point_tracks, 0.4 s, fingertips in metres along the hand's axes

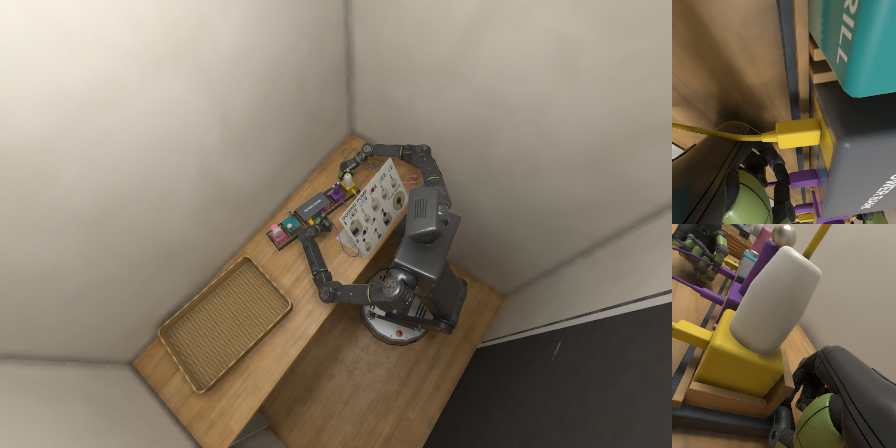R 50 -251 1730, -20 61 77, -91 17 -37, 0, tips 18 37 107, 19 57 108, 7 43 75, -10 40 66, -21 39 59. L -47 -51 1598, 40 -82 41, -26 -53 -81, 0, tips 15 -39 105, 20 -53 107, 7 -45 62, -10 -43 56, -22 -42 50. Base. Camera 1449, -7 -45 -89
0: (348.5, 163.3, 1.638)
1: (345.2, 179.1, 1.734)
2: (342.1, 179.5, 1.726)
3 thumb: (0.018, 0.037, 0.107)
4 index: (0.019, 0.057, 0.108)
5 middle: (0.007, 0.043, 0.075)
6 ring: (-0.010, 0.040, 0.066)
7 little: (-0.021, 0.039, 0.059)
10: (316.5, 232.3, 1.550)
11: (325.7, 212.4, 1.590)
12: (326.7, 214.5, 1.606)
13 thumb: (0.015, -0.039, 0.105)
14 index: (0.020, -0.053, 0.107)
15 middle: (0.007, -0.045, 0.062)
16 ring: (-0.010, -0.043, 0.056)
17 little: (-0.022, -0.042, 0.050)
base: (0.000, 0.000, 0.000)

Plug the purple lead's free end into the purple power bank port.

0: (348.4, 163.4, 1.640)
1: (345.6, 179.2, 1.736)
2: (341.4, 179.7, 1.726)
3 thumb: (0.017, 0.029, 0.111)
6 ring: (-0.010, 0.040, 0.067)
10: (316.7, 232.8, 1.548)
11: (325.9, 212.8, 1.589)
12: (326.9, 215.0, 1.605)
13 thumb: (0.020, -0.052, 0.098)
14 index: (0.022, -0.039, 0.098)
16 ring: (-0.011, -0.043, 0.055)
